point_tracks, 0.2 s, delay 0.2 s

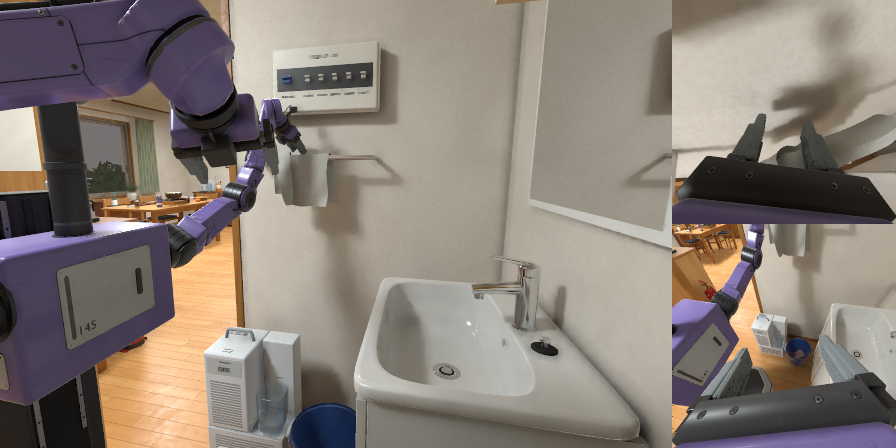R -145 -84 486, -3 35 93, 99 -14 8, 94. L -153 -304 1336, 37 50 78, 72 37 -58, 50. Camera 1203, 0 -99 -16
0: (211.0, 112.5, 0.374)
1: (198.0, 171.5, 0.481)
2: (275.6, 161.8, 0.491)
10: (282.9, 127.2, 1.242)
11: (303.2, 150.8, 1.315)
12: (292.0, 146.7, 1.356)

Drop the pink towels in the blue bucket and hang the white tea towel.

0: (210.6, 112.5, 0.373)
1: (197.7, 171.6, 0.480)
2: (275.4, 161.8, 0.490)
10: (278.3, 115.1, 1.201)
11: (301.2, 136.8, 1.281)
12: (289.3, 132.7, 1.319)
